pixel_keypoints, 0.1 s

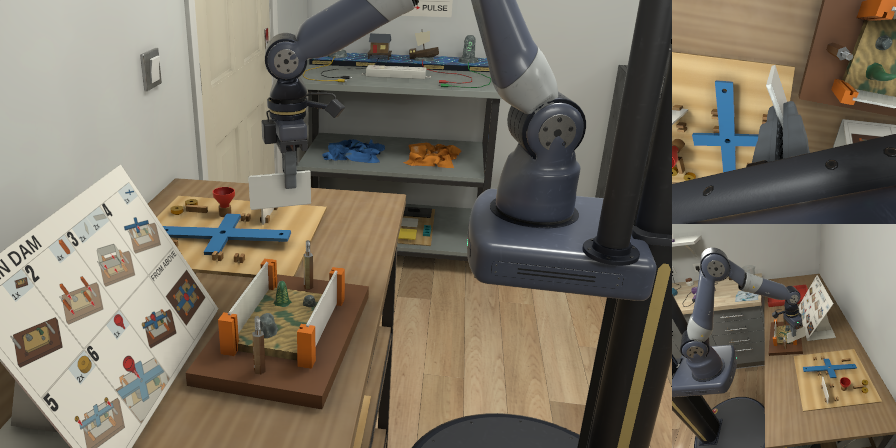R -84 -79 1248, 0 90 43, 23 42 -88, 3. Base. Camera 1492, 1 -91 -42

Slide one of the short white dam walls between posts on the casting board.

R462354451464451451463457453 B500500500
